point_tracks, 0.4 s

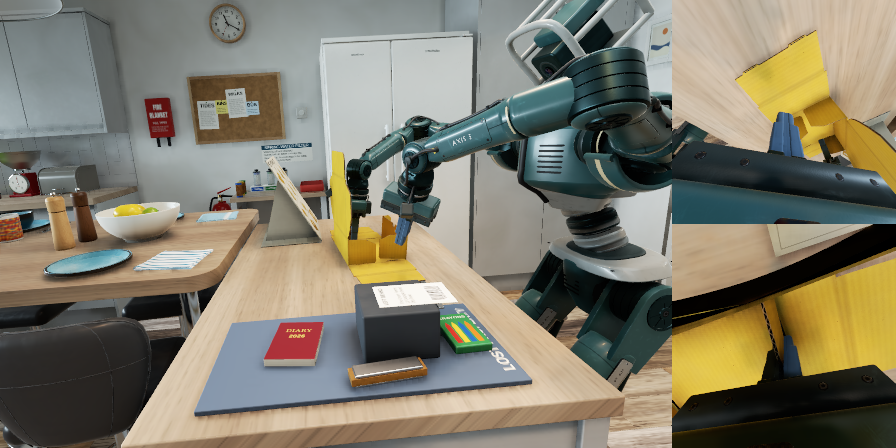R 56 39 1185, -6 97 22, -5 -22 97, 2. L 146 32 852, -10 78 61, -85 -39 36, 0. Base. Camera 328, -6 -97 -23
0: (355.9, 197.6, 1.159)
1: (353.3, 236.5, 1.174)
2: (352.6, 234.7, 1.196)
10: (411.6, 193.0, 0.778)
11: (395.8, 235.6, 0.855)
12: (403.9, 239.2, 0.848)
base: (0.000, 0.000, 0.000)

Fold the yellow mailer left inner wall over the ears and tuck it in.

0: (355.8, 200.9, 1.169)
1: (354.1, 239.7, 1.178)
2: (353.4, 238.4, 1.198)
10: (409.4, 225.9, 0.700)
11: (394.7, 258.0, 0.798)
12: (401.3, 264.5, 0.789)
